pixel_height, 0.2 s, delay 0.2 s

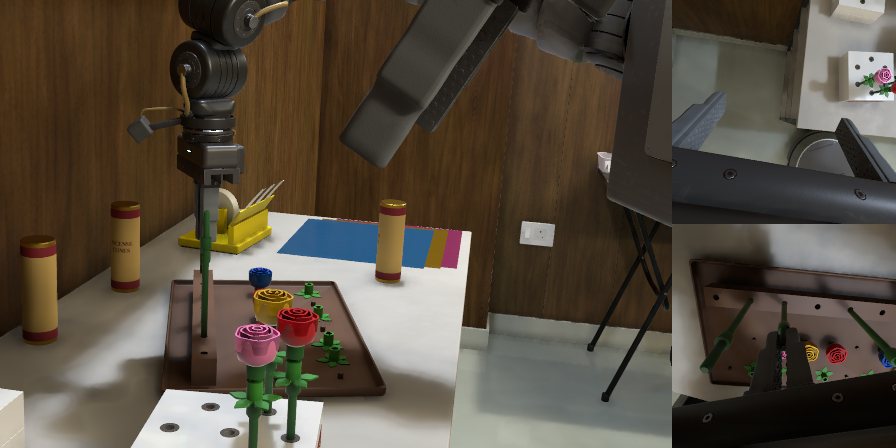R -153 287 1086, 0 100 0, -46 0 89, 7. L 34 42 385, -48 87 13, 27 0 96, 110. Base. Camera 451, 1 24 97, 100 -6 0

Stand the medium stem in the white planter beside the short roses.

R205208194500500500494 L406113409 B500500500
